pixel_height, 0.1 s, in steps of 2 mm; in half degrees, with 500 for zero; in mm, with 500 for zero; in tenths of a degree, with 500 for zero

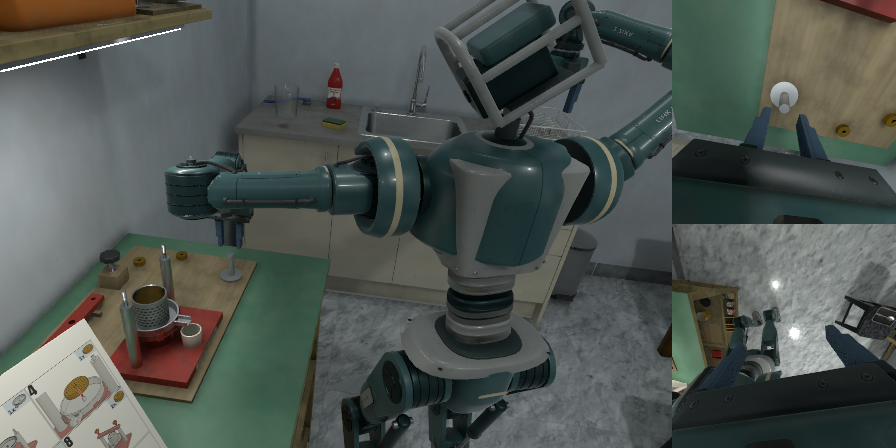R 543 242 1101, 0 100 0, 97 0 25, 110. L -219 615 970, 0 100 0, -99 0 10, 37. Base. Camera 1533, 4 49 87, 100 -8 0

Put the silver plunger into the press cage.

L229241458 B500500500
